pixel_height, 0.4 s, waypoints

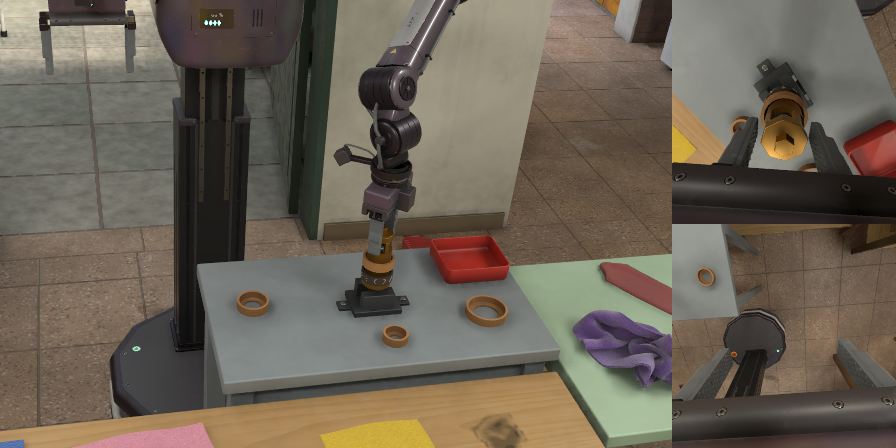R -330 655 1446, 0 100 0, -97 0 -26, 110. L 160 950 1460, 0 100 0, 42 0 91, 53. Base. Camera 1094, 4 53 84, 100 -8 0

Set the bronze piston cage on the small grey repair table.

R089064439 L381238144500500500481 B500500500
